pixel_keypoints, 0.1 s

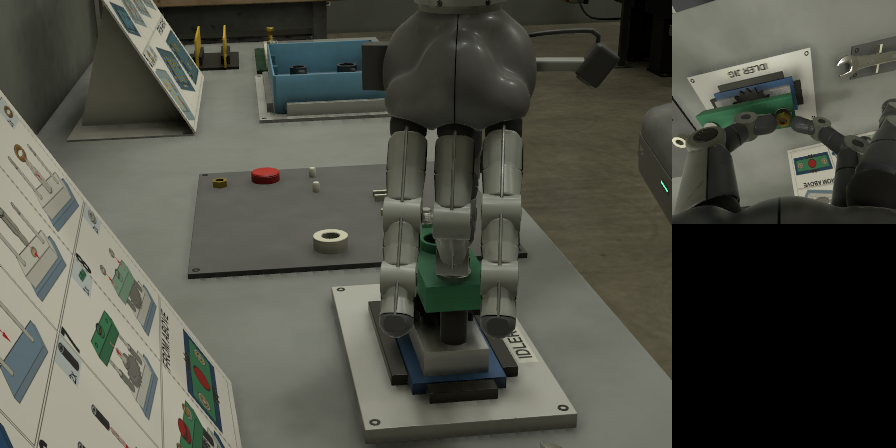R 86 22 677, 3 94 35, -16 35 -92, 16, tips 0 -21 158, 30 124 158, 0 19 160, -30 118 163. Camera 1231, -2 -94 -35

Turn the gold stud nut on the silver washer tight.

R622297500608527503630558498t500499500i500501499m500500500r500505496
